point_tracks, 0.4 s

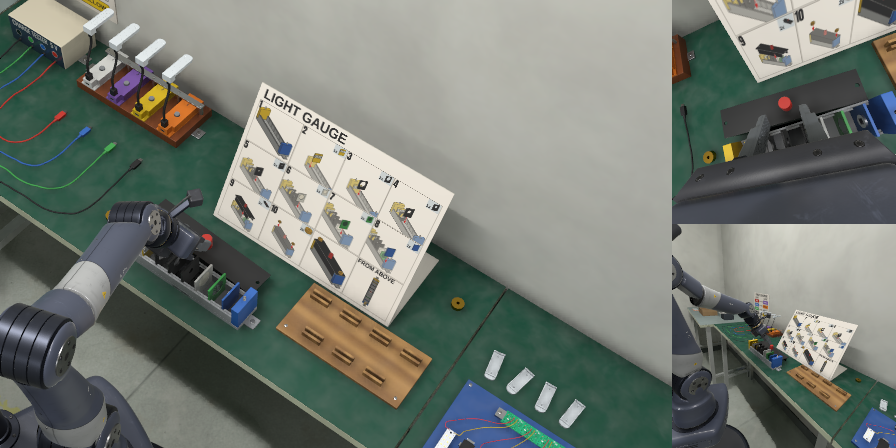R -265 24 1728, 28 12 95, 78 55 -30, 45. Base. Camera 1536, 9 -58 -81
0: (162.7, 228.9, 1.614)
1: (179.6, 226.4, 1.738)
2: (205.4, 245.7, 1.719)
base: (0.000, 0.000, 0.000)

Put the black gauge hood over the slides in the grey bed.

0: (165.6, 229.8, 1.624)
1: (182.2, 227.2, 1.748)
2: (207.9, 246.4, 1.728)
